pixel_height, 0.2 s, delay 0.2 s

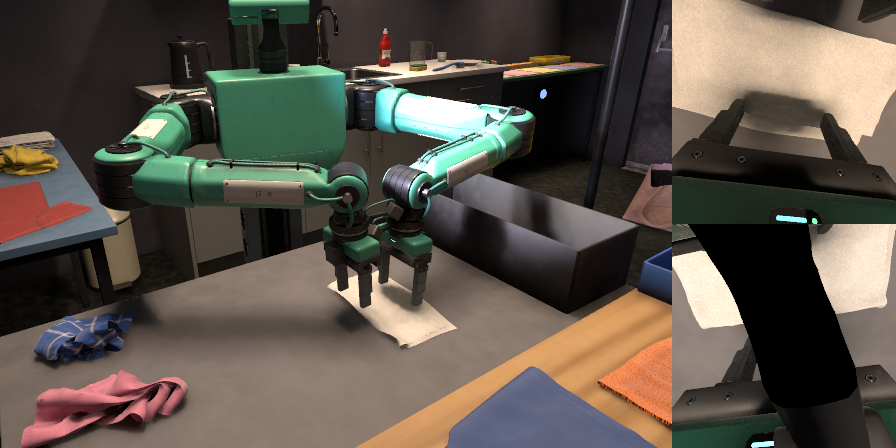R 25 482 797, 5 100 5, 56 1 -83, 60. L 117 507 852, -4 100 -2, -56 0 83, 90. Base. Camera 534, -1 40 92, 100 2 0

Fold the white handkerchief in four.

L398291016 B500500500
